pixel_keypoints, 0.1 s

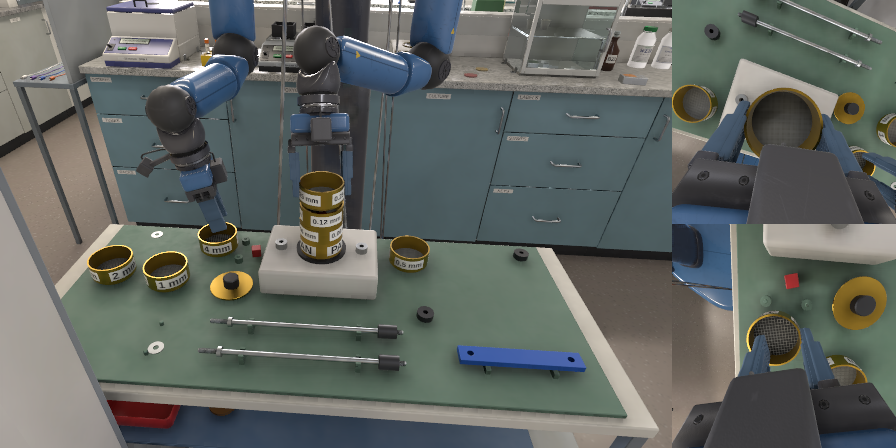R -229 -11 830, 18 79 58, 20 55 -81, 38. L -25 -60 729, 3 99 15, -99 5 -11, 76. Base. Camera 547, 2 -83 -56

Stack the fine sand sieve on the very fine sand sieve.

L482345507460454507509451506 B500500500
